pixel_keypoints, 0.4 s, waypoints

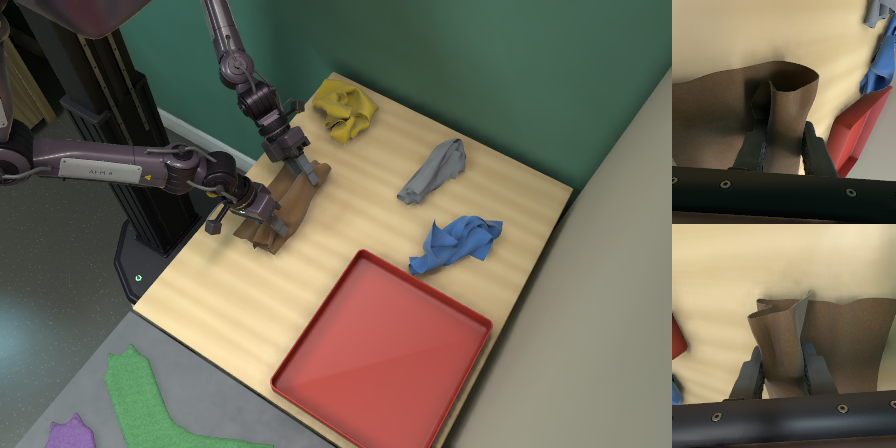R -131 9 1285, 44 50 74, -77 -22 60, 33. L -63 -98 1341, 51 80 32, 58 -4 -81, 31. Base. Camera 1957, 2 -48 -88

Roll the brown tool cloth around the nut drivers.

R406460504447508501432502500 L442366501476432502466435498 B500500500
